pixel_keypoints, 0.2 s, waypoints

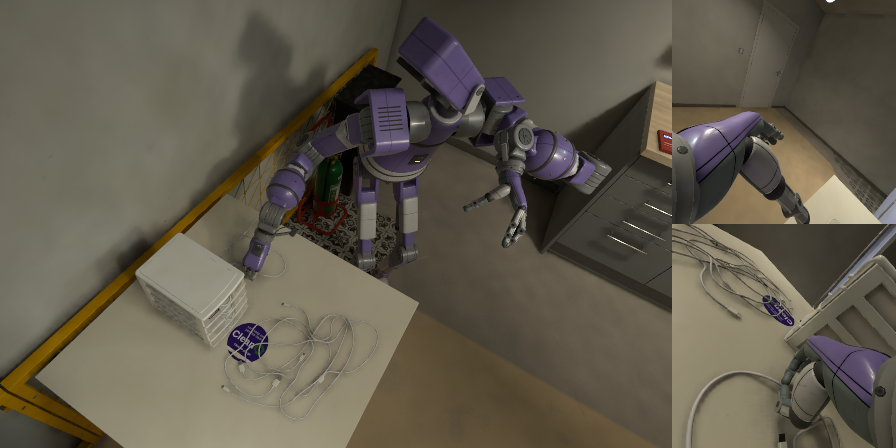R -268 164 1366, -26 58 77, -31 70 -64, 0, tips 18 38 106, 19 53 107, 6 44 67, -10 42 59. L 354 0 962, -70 70 10, -61 -67 41, 96, tips 15 12 123, 21 -106 124, 4 -106 125, -13 -107 122. Camera 1231, 12 -58 -80

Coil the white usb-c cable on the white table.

R423544500421565504417578496t499487500i498516500m500499508r500498507 L687444500
